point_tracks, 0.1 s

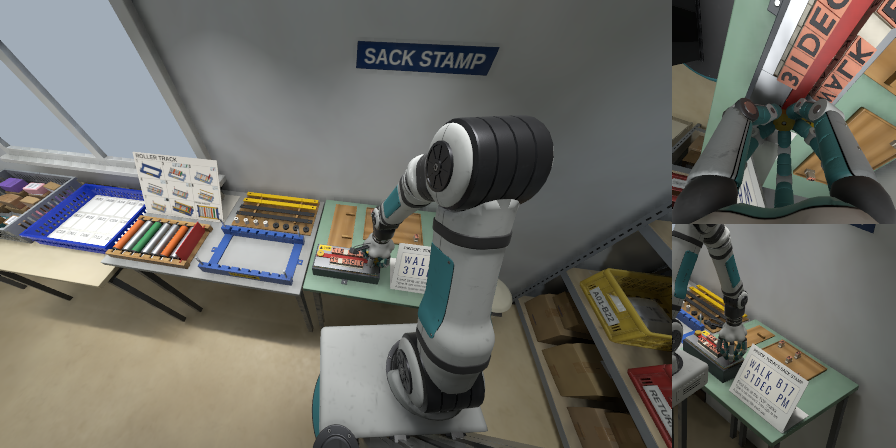R 151 138 860, 0 62 78, 57 -64 51, 22, tips 0 -19 147, 18 -6 146, 12 15 147, -10 15 146, -18 -6 146. Base. Camera 851, 0 -62 -78
0: (378.8, 241.4, 0.766)
1: (371.6, 262.9, 0.849)
2: (376.8, 255.0, 0.870)
3: (0.000, -0.019, 0.147)
4: (0.018, -0.006, 0.146)
5: (0.012, 0.015, 0.147)
6: (-0.010, 0.015, 0.146)
7: (-0.018, -0.006, 0.146)
base: (0.000, 0.000, 0.000)

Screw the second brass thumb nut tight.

0: (378.9, 241.1, 0.765)
1: (371.4, 260.3, 0.855)
2: (377.1, 257.3, 0.863)
3: (0.000, -0.007, 0.140)
4: (0.003, -0.001, 0.138)
5: (0.000, 0.002, 0.137)
6: (-0.002, 0.002, 0.137)
7: (-0.003, -0.001, 0.138)
